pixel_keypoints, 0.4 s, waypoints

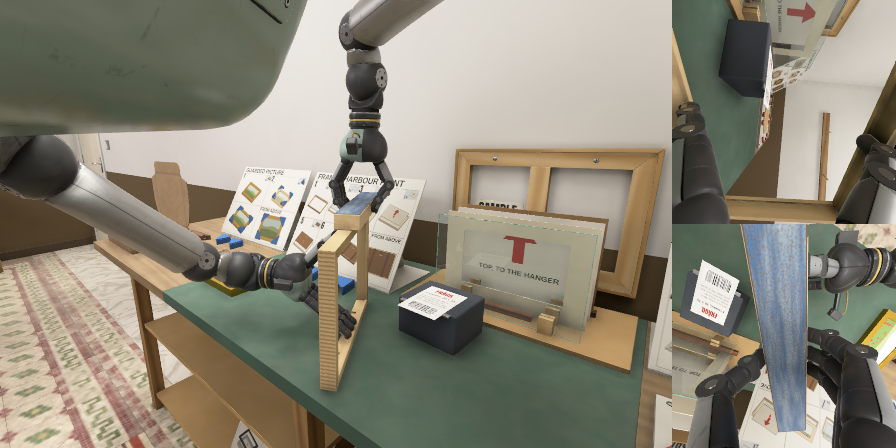R 51 -39 687, -2 97 24, -97 -8 23, 38, tips 0 -26 144, 23 30 146, 0 30 146, -23 30 146. L 29 107 631, 97 6 -25, 0 -97 -23, 126, tips 0 89 132, 23 -94 137, 0 -94 137, -23 -94 137. Base. Camera 368, -2 -97 -24

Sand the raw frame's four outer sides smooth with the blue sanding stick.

R521385413531485420507483416t500531486i500481495m500481495r500481495 L454576499515529499514639499t500535462i500484479m500483479r500479474
